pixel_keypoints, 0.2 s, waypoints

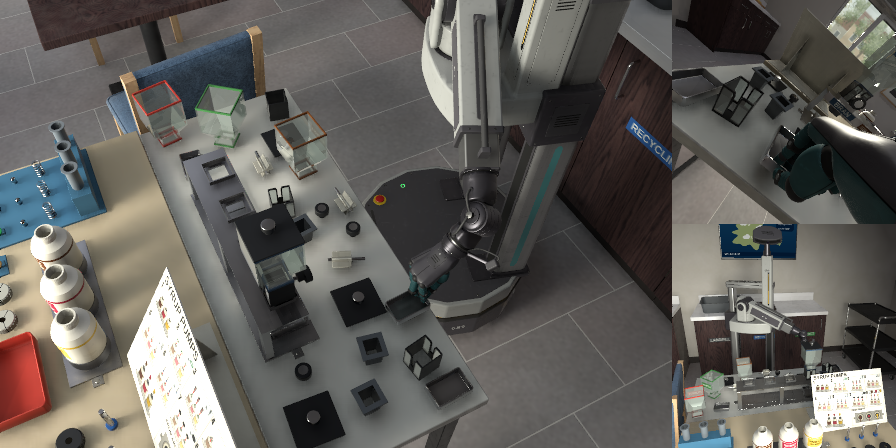R 204 164 1459, -8 64 76, -88 32 -36, 0, tips 15 41 121, 24 54 121, 6 54 122, -8 28 67, -17 30 58. Base. Camera 1322, -1 -60 -80

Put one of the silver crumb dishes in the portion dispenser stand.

R575538495570582497560589495t502518491i497492497m499491495r500500498l500501500 B500500500
